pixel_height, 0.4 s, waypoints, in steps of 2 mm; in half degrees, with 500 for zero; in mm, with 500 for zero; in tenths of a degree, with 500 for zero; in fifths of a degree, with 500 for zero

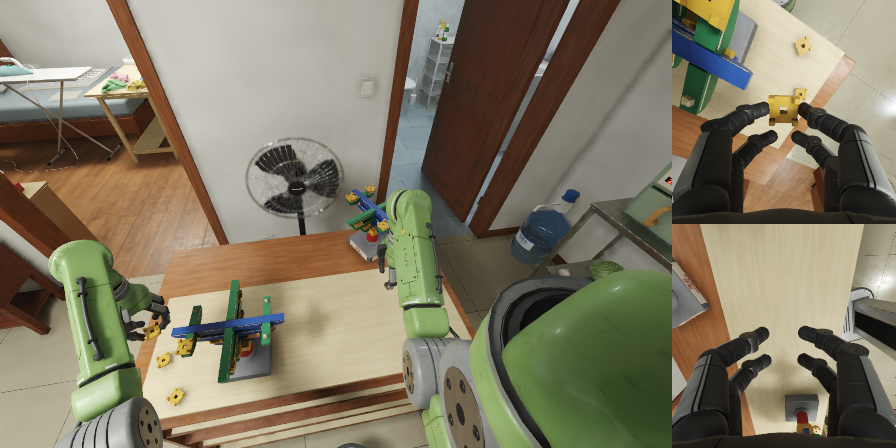R 155 632 432, 0 100 0, 16 0 -99, 32, tips 19 -24 147, 18 24 147, -18 24 147, -18 -24 147. L -457 640 293, 0 100 0, -80 0 -60, 28, tips 19 22 147, 18 -23 147, -18 -15 145, -18 17 145. Base. Head -25 45. Camera 1682, 0 70 71, 100 0 0

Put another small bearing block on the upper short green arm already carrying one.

R390275525500500500500t500500500i500500500m500500500r500499500 L165307536500535500485t500496499i500506499m500500500r500501500 B500500500 E500500
